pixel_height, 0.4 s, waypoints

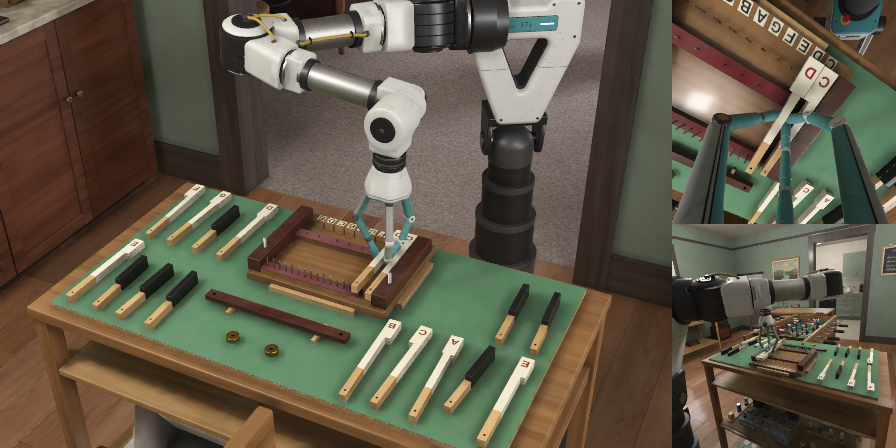R 64 1011 1439, -4 100 3, 89 5 -46, 7, tips 0 -14 198, 5 6 196, -5 6 197. Base. Camera 1072, -1 54 84, 100 3 0

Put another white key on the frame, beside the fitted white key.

R383257058500500500493t500507498i495495498m505495498 B500500500
